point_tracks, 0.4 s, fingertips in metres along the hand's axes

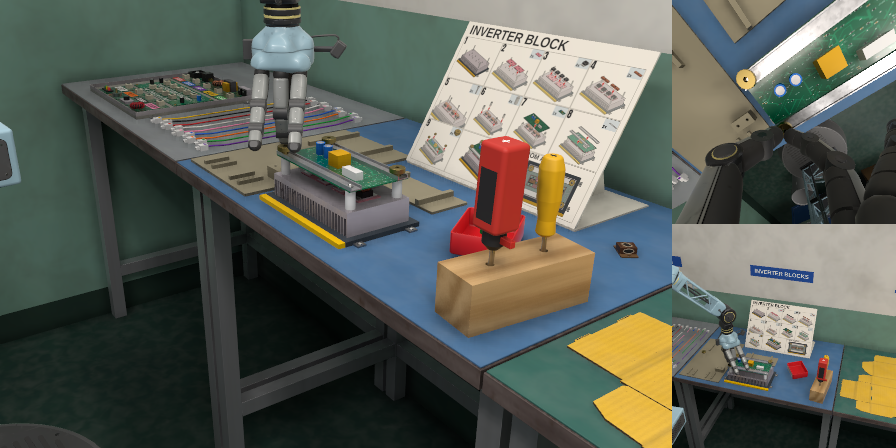R -86 -158 1225, 0 92 39, -6 39 -92, 0, tips 0 -13 176, 30 126 155, 0 10 176, -30 129 153. Base. Camera 457, 0 -92 -40
0: (282.5, 58.4, 1.179)
1: (285.1, 128.3, 1.235)
2: (283.6, 131.5, 1.216)
3 thumb: (0.000, -0.013, 0.176)
4 index: (0.030, 0.126, 0.155)
5 middle: (0.000, 0.010, 0.176)
6 ring: (-0.030, 0.129, 0.153)
base: (0.000, 0.000, 0.000)

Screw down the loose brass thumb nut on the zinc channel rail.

0: (282.3, 58.4, 1.178)
1: (280.6, 128.6, 1.232)
2: (288.2, 131.1, 1.218)
5 middle: (0.000, 0.010, 0.177)
